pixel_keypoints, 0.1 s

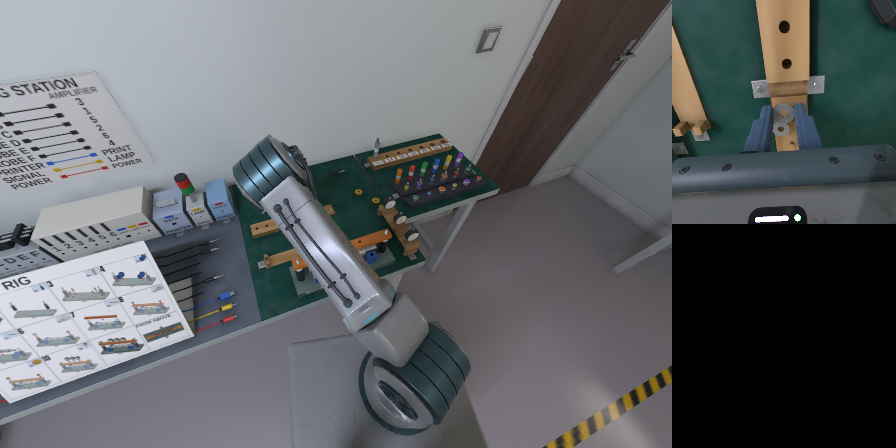R -136 -46 949, 0 62 78, -38 -73 57, 23. Base. Head -9 52. Camera 772, 0 -62 -78

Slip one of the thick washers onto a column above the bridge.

R455442426461484441458478427 B500500500 E501500
